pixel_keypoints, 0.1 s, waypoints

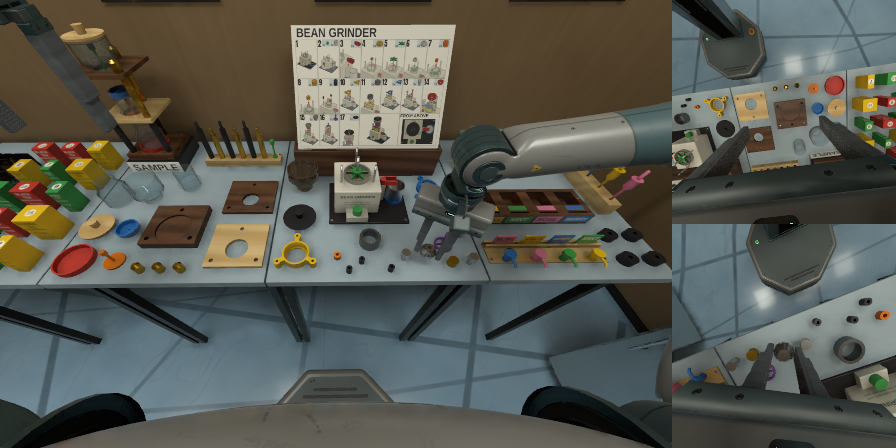R 215 59 567, 0 61 79, -87 -39 30, 38. L -412 -152 363, 0 62 79, -100 1 -1, 128. Base. Camera 545, 0 -61 -79

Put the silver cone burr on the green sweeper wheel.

R608455464600518472577505468 L135193505 B500500500
